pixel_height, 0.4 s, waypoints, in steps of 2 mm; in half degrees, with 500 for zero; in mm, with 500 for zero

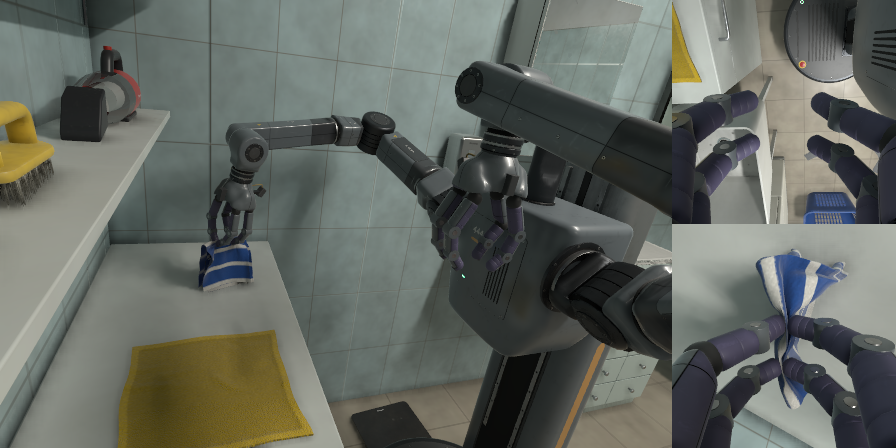R -255 442 981, -22 97 5, 76 21 -61, 0, tips 23 -6 176, 22 12 176, -22 7 176, -22 -11 176. L 258 257 605, -4 100 -1, 97 4 23, 46, tips 22 32 176, 22 -32 176, -22 -32 176, -22 33 176. Camera 1445, 4 35 94, 99 -11 0

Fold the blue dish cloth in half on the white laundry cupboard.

R213232506506469512500t500526485i500465480m500463476r500537478 L468255594500500500501t500500501i500500500m500500500r500500500
